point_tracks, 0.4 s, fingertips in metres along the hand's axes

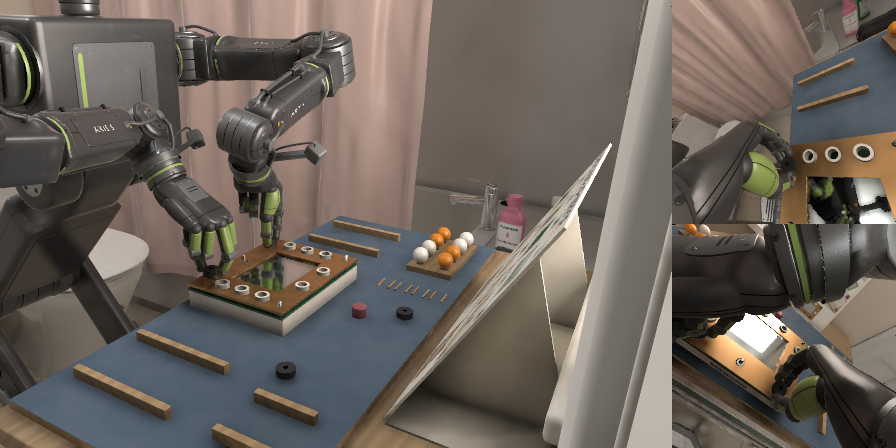R -190 63 848, -3 94 34, 89 18 -42, 16, tips 16 32 124, 24 63 125, 6 63 125, -10 42 58, -22 41 53. L -115 21 970, -3 94 34, -5 34 -94, 17, tips 15 -31 124, 24 -64 126, 6 -63 125, -10 -42 58, -21 -41 53. Base. Camera 423, 3 -94 -34
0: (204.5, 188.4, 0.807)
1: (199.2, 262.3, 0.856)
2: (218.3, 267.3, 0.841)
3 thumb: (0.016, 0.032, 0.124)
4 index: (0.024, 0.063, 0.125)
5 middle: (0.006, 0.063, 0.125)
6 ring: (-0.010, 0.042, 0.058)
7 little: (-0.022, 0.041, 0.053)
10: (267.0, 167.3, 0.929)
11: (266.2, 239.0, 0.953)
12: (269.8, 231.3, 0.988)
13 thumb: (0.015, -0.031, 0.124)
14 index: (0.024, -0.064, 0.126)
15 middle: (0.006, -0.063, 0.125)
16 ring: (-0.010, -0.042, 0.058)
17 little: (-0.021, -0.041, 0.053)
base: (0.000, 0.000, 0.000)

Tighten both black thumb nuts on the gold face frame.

0: (204.1, 186.2, 0.806)
1: (195.3, 261.4, 0.851)
2: (221.0, 264.2, 0.844)
3 thumb: (0.016, 0.029, 0.124)
4 index: (0.024, 0.066, 0.125)
5 middle: (0.006, 0.067, 0.125)
6 ring: (-0.010, 0.043, 0.059)
10: (267.4, 166.0, 0.929)
11: (269.7, 238.3, 0.950)
12: (267.0, 229.6, 0.989)
13 thumb: (0.015, -0.028, 0.124)
14 index: (0.024, -0.067, 0.126)
15 middle: (0.006, -0.066, 0.125)
16 ring: (-0.010, -0.042, 0.059)
17 little: (-0.022, -0.041, 0.053)
